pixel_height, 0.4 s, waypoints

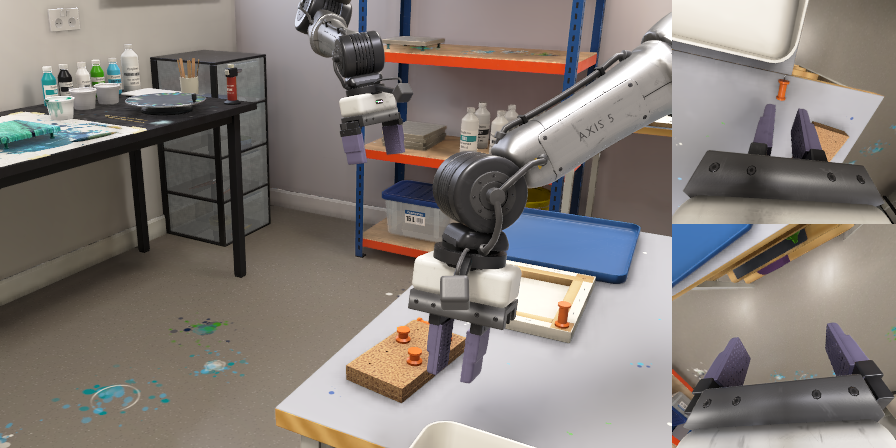R 73 304 1219, 18 97 -18, -69 0 -72, 94. L 121 367 610, -10 98 -18, -88 0 47, 23. Base. Camera 462, 0 34 94, 100 0 0

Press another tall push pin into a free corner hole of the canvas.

R375151159500501500500 L455370089500499500500 B500500500
